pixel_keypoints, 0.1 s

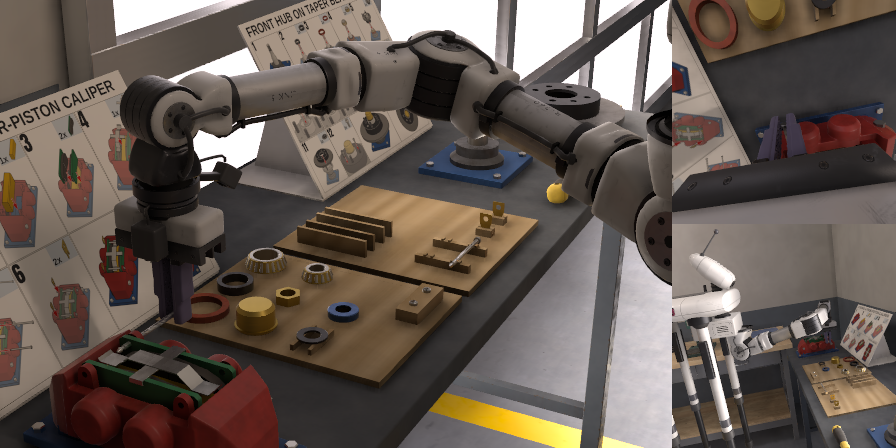R -175 93 1197, 1 92 40, 87 19 -45, 9. Base. Camera 1536, 0 -92 -40

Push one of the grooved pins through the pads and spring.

R317487481318638480333644483
